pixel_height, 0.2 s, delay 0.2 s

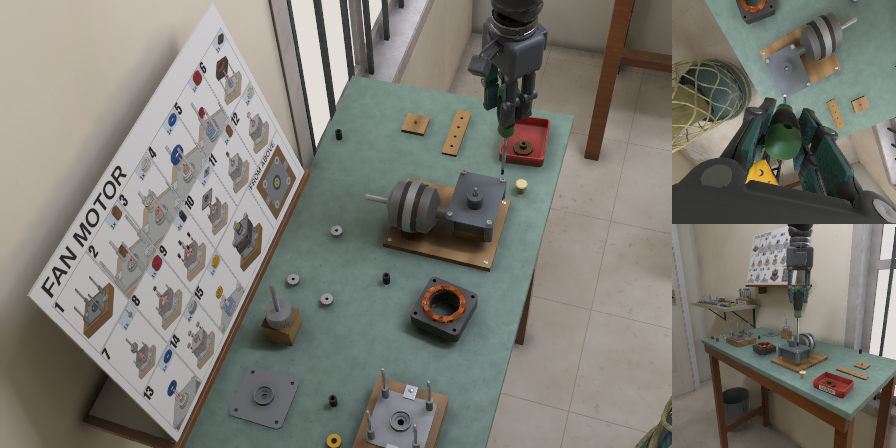R 165 1011 950, 0 100 -3, -45 2 89, 31. Camera 1278, -8 80 59, 100 9 0

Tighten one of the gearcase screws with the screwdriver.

R507103263500497500489
